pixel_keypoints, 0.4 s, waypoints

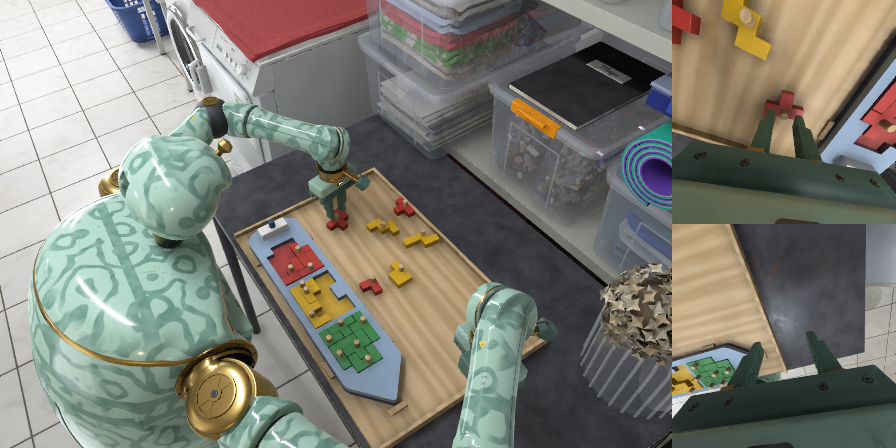R 237 263 886, 6 67 74, 46 64 -62, 60. L 0 -33 1324, 7 67 74, -74 53 -41, 26. Base. Camera 1014, -7 -67 -74

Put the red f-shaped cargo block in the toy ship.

R653682500 L497431509497488513503481504 B500500500
